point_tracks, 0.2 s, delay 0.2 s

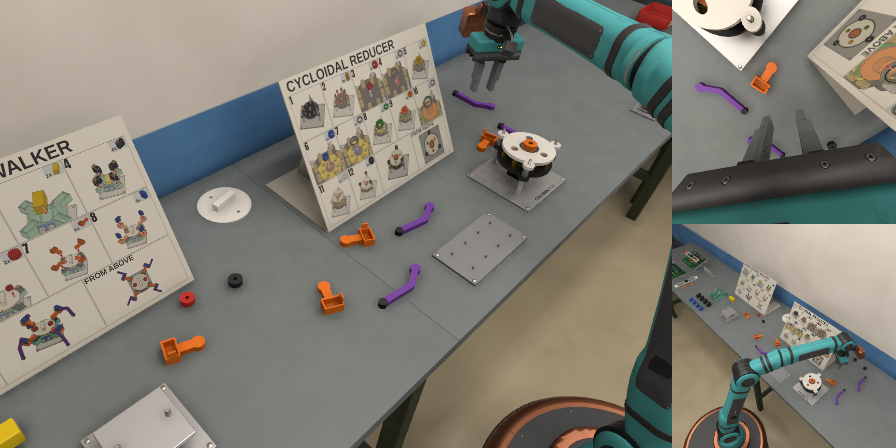R 339 -321 1238, -9 70 70, -97 10 -22, 31. Base. Camera 741, 7 -72 -69
0: (497.2, 34.8, 1.154)
1: (491.5, 83.7, 1.244)
2: (471.6, 84.8, 1.233)
base: (0.000, 0.000, 0.000)

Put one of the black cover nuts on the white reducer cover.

0: (473.1, 24.0, 1.219)
1: (471.2, 73.6, 1.300)
2: (450.3, 70.0, 1.306)
